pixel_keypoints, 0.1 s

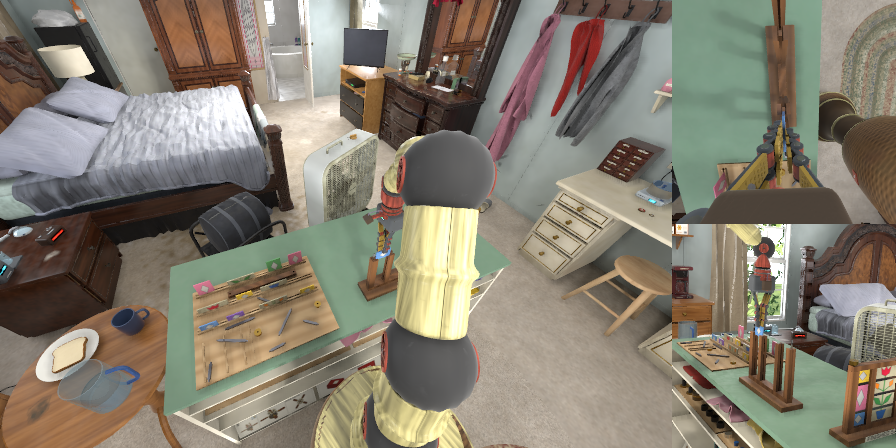R 173 85 914, 1 73 68, 40 62 -67, 3. Base. Camera 949, 0 -72 -69

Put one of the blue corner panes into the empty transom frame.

R550507524545539518547543526 B500500500
